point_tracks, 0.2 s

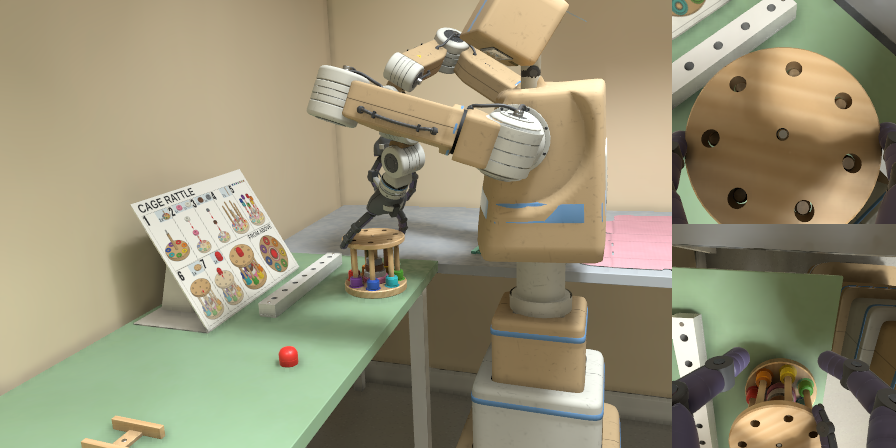R 145 -74 1526, 6 97 25, 92 4 -38, 52, tips 0 -34 146, 0 34 146. L 87 31 1388, -20 69 70, 88 -19 45, 126, tips 0 77 144, 0 -78 144. Base. Camera 495, -7 -97 -24
0: (390.9, 145.6, 1.496)
1: (379.3, 193.1, 1.539)
2: (406.7, 193.6, 1.512)
3: (0.000, -0.034, 0.146)
4: (0.000, 0.034, 0.146)
10: (387.1, 198.9, 1.305)
11: (399.7, 230.3, 1.420)
12: (345.5, 243.1, 1.355)
13: (0.000, 0.077, 0.144)
14: (0.000, -0.078, 0.144)
base: (0.000, 0.000, 0.000)

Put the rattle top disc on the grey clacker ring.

0: (390.9, 145.6, 1.496)
1: (379.2, 193.1, 1.539)
2: (406.8, 193.6, 1.511)
3: (0.000, -0.035, 0.146)
10: (387.1, 202.3, 1.306)
11: (399.2, 233.5, 1.422)
12: (346.1, 246.1, 1.358)
13: (0.000, 0.056, 0.150)
14: (0.000, -0.047, 0.152)
